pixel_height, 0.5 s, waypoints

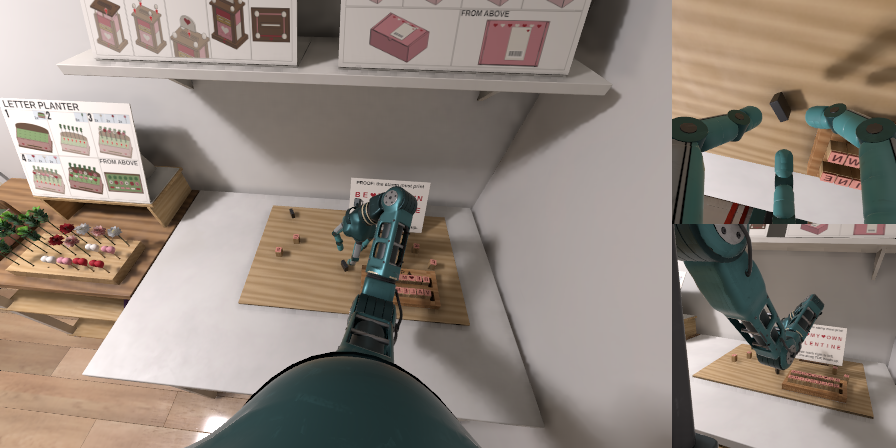R 43 639 429, -19 98 -11, 86 11 -50, 45, tips 0 -31 152, 27 15 152, -27 16 153. Base. Camera 724, 0 76 64, 100 0 0

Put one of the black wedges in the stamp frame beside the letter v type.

R349254075512507479501t500500500i500500500m500500500 B500500500
